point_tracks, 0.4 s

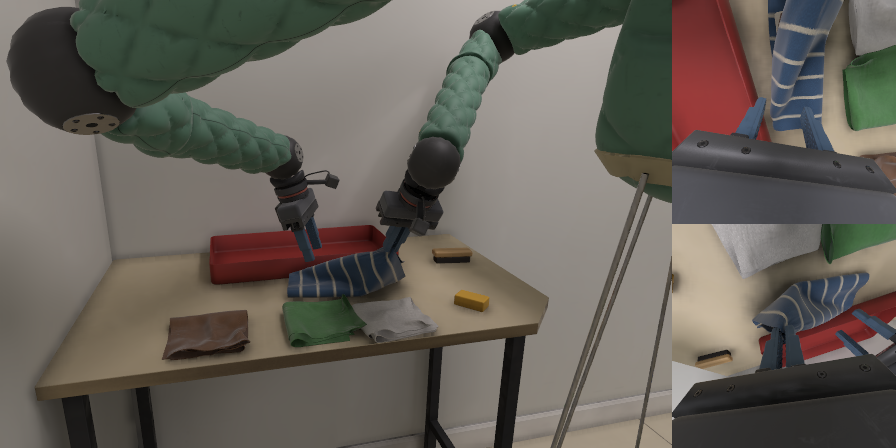R 111 42 937, -26 70 67, -95 -8 -29, 7. L -50 54 1007, 29 90 32, -23 39 -89, 49. Base. Camera 417, 0 -96 -28
0: (413.3, 200.0, 0.857)
1: (396.8, 244.4, 0.941)
2: (384.5, 243.5, 0.933)
10: (293.9, 196.8, 0.968)
11: (307.0, 255.7, 0.976)
12: (315.7, 241.5, 1.038)
base: (0.000, 0.000, 0.000)

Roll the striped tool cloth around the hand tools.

0: (413.3, 199.9, 0.857)
1: (396.9, 244.3, 0.941)
2: (384.5, 243.4, 0.933)
10: (308.0, 202.1, 0.977)
11: (314.5, 261.5, 0.984)
12: (325.8, 247.8, 1.045)
